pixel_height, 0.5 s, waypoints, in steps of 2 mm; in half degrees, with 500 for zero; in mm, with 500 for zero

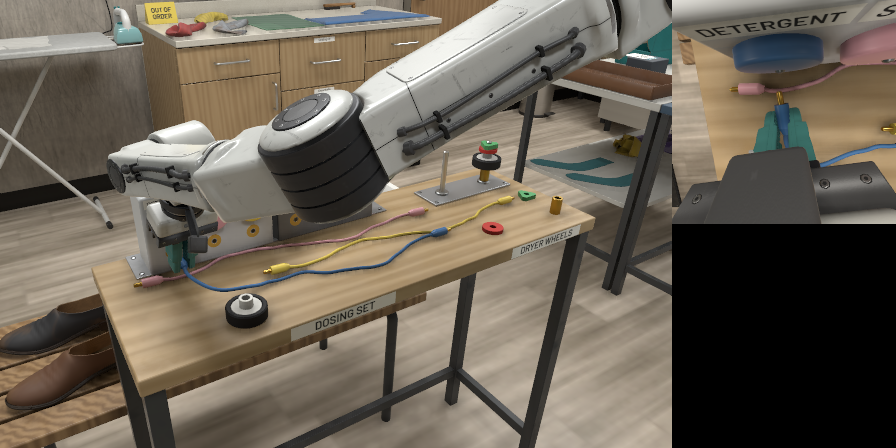R -248 483 780, -20 94 28, 81 0 59, 14. Camera 1342, 0 47 88, 100 -1 0

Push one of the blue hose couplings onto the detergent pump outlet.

R180259425500509501486
